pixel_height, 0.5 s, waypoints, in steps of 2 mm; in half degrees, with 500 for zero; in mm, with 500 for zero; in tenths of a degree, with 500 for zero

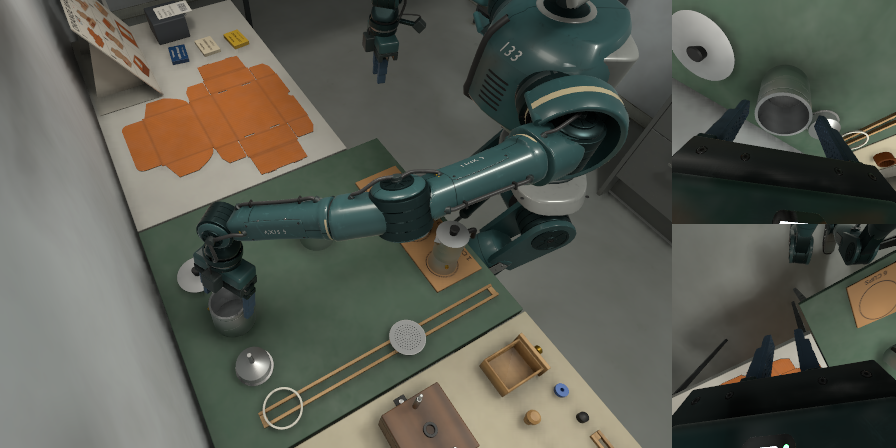R 110 710 970, 0 100 0, 22 0 -97, 29. L -213 808 387, -10 98 -17, 85 0 -53, 92. Base. Camera 1674, 0 82 58, 100 0 0

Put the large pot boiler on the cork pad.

R378073482 L228298432500500500477 B500500500
